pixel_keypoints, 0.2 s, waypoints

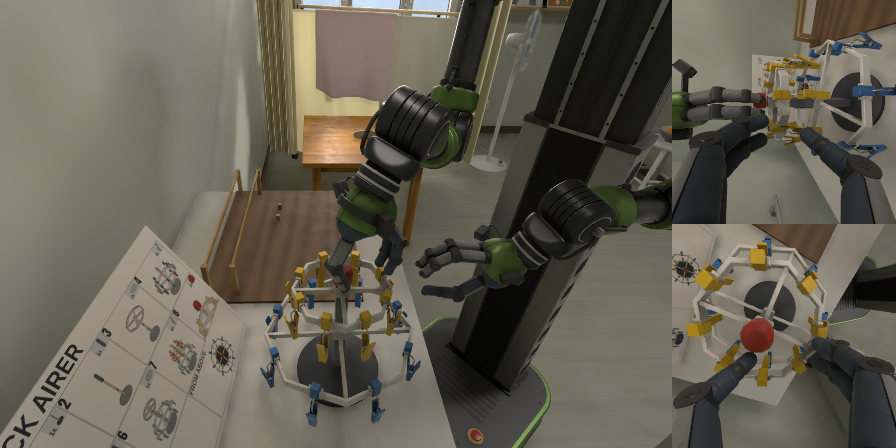R 45 76 579, 3 79 61, 83 -36 43, 59, tips 0 -39 146, 12 38 147, -12 38 146. L 153 89 610, -97 23 9, 24 78 58, 34, tips 0 26 145, 12 -25 147, -12 -25 147. Base. Camera 662, 3 -81 -58

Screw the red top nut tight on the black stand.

R508471519488580516528552512t500500500i500500500m500500500 L628567510559610510554574506t500500500i500500500m500500500 B500500500
